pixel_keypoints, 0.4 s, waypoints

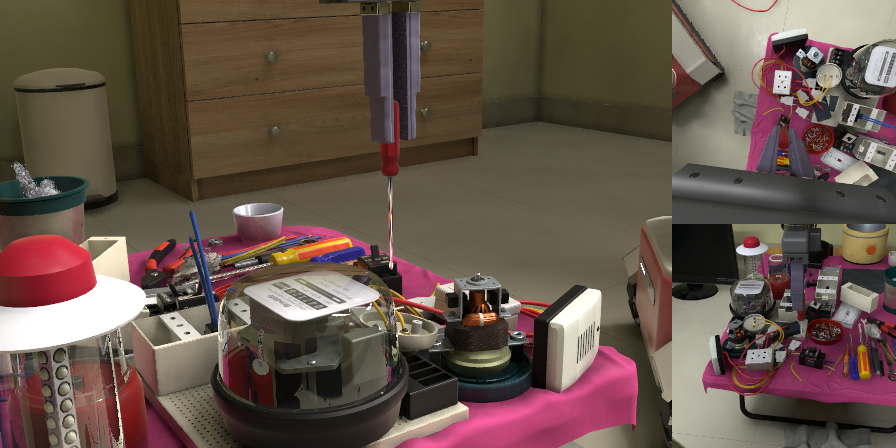R 55 -92 777, 4 96 27, -82 19 -54, 15. Camera 307, -3 -96 -27

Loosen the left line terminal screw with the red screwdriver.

R547164498564357483536357513
